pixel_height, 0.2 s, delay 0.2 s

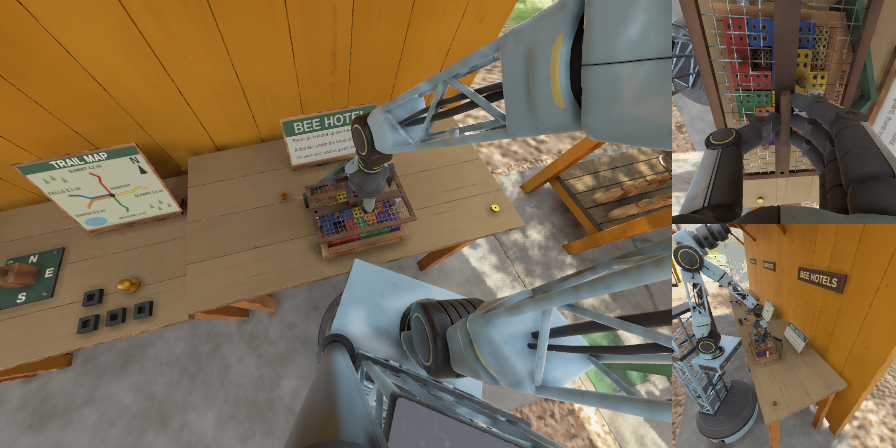R 76 585 353, -2 100 9, -23 -9 97, 8, tips 0 -15 174, 30 16 177, 0 17 177, -30 17 177. Base. Camera 760, 0 91 41, 100 0 0

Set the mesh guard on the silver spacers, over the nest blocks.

R360198172500500501493t500519491i500488496m500487496r500489496 B500500500
